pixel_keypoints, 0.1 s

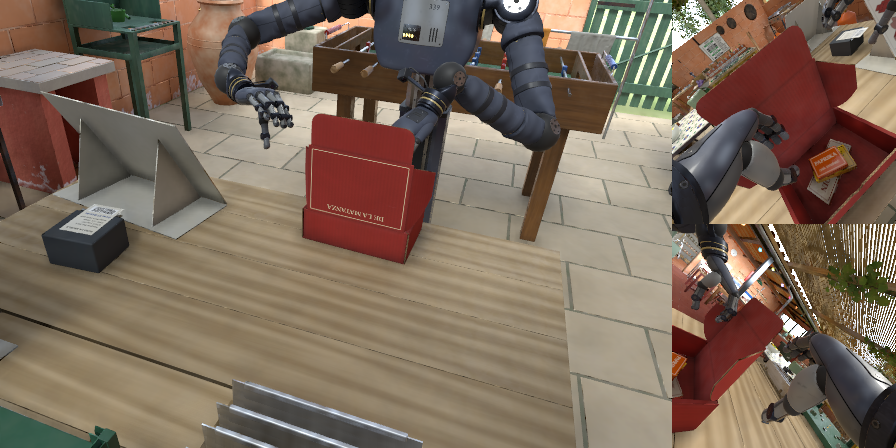R -133 -202 1087, 31 94 -14, 53 -29 -80, 93, tips 15 -7 124, 21 100 125, 4 101 126, -13 101 122, -27 98 106. L 124 -135 1091, -25 83 49, 62 -25 75, 43, tips 15 -19 124, 21 -76 125, 4 -77 125, -12 -74 122, -27 -76 109. Base. Camera 1422, 5 -85 -52

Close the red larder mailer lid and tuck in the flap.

R425291500430378498450347503t500501500i500499500m500500500r500500500l499502499 L590311476573386474560390476t500497500i500503500m500504500r500502500l500501500 B500500500
